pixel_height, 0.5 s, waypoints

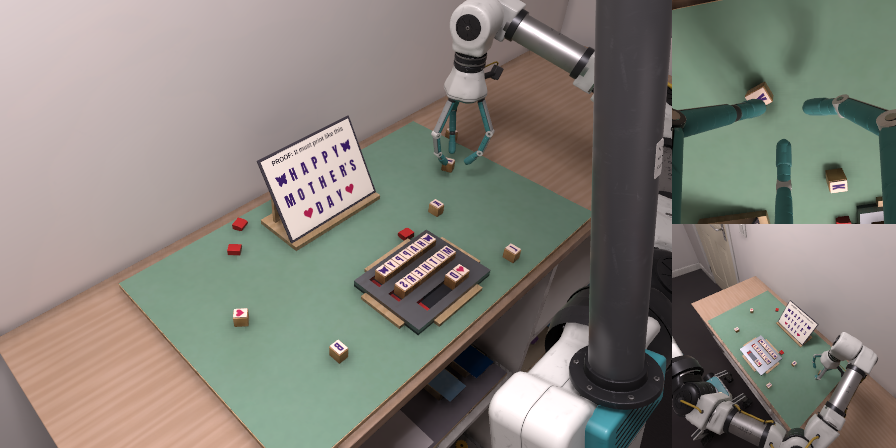R 251 712 1024, 0 100 -2, 6 -2 -100, 40, tips 0 -26 200, 23 14 200, -23 13 199. Base. Camera 780, 0 66 75, 100 0 0

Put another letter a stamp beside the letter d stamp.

R453122061501616498499t500501499i500500500m500500500 B500500500
